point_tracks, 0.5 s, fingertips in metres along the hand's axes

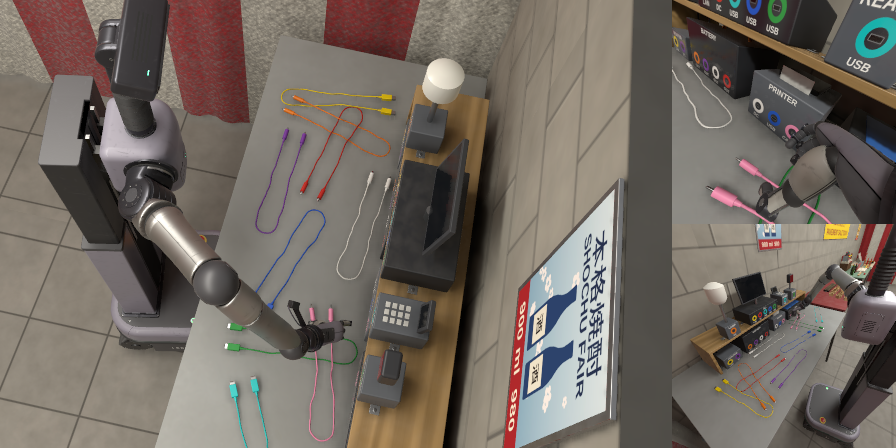R -17 250 1801, -9 -8 99, 100 -1 9, 35, tips 13 6 96, 13 70 94, 5 36 62, -9 33 55. Base. Camera 1816, 7 -42 -91
0: (332.4, 331.6, 1.682)
1: (317.8, 321.1, 1.799)
2: (339.1, 320.6, 1.803)
3 thumb: (0.013, 0.006, 0.096)
4 index: (0.013, 0.070, 0.094)
5 middle: (0.005, 0.036, 0.062)
6 ring: (-0.009, 0.033, 0.055)
base: (0.000, 0.000, 0.000)

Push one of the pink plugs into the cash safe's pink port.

0: (336.2, 336.0, 1.707)
1: (325.2, 325.2, 1.825)
2: (339.7, 325.0, 1.828)
3 thumb: (0.014, 0.017, 0.090)
4 index: (0.014, 0.059, 0.092)
5 middle: (0.005, 0.037, 0.063)
